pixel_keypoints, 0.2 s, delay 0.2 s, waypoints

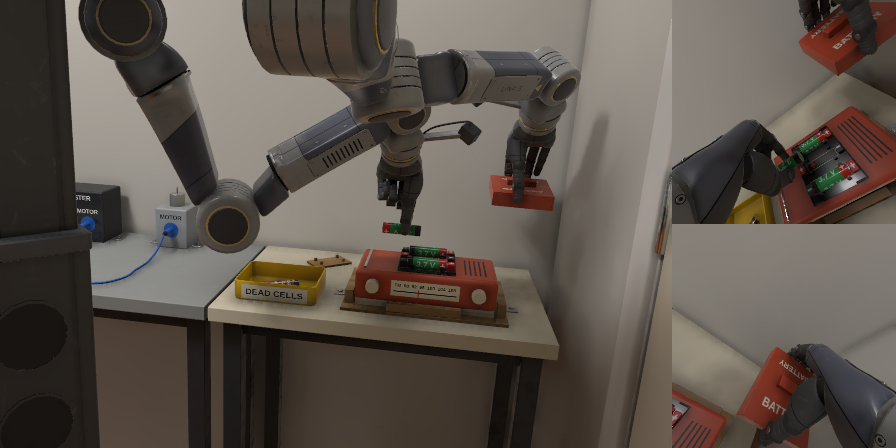R 317 -64 1111, -3 94 34, 17 -33 93, 96, tips 15 -13 122, 21 111 121, 4 110 124, -13 110 121, -28 103 103. L 118 2 1057, -5 97 25, -16 24 -96, 3, tips 15 -34 124, 16 -60 125, 7 -45 62, -10 -42 56, -22 -42 51. Base. Camera 395, 5 -97 -25

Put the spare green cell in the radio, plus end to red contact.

R685344500679457503673432498t496543500i500476505m502479502r501481504l500501499 L586405499580511502581507497t504473488i505524489m500500500r499501501l501501501 B500500500
